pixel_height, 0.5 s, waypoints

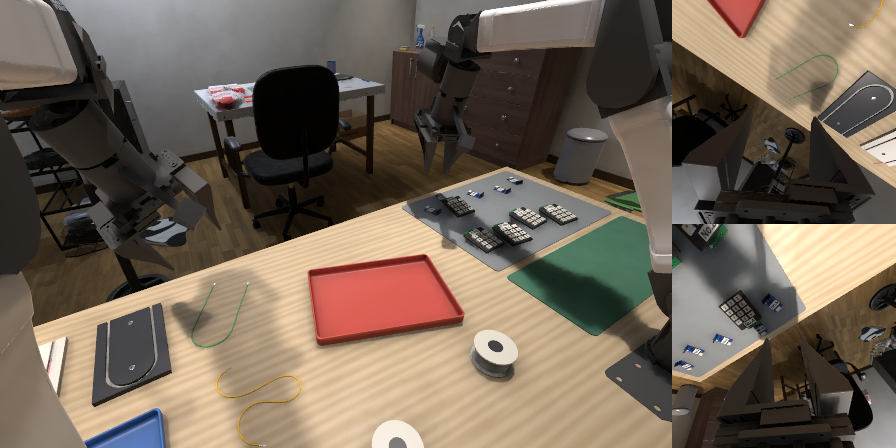R 200 288 645, -15 96 22, -98 -12 -13, 38. L -203 253 356, 13 92 37, -69 35 -63, 75. Camera 396, -2 54 84, 100 4 0

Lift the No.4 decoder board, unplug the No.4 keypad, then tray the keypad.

R441182053491465483500
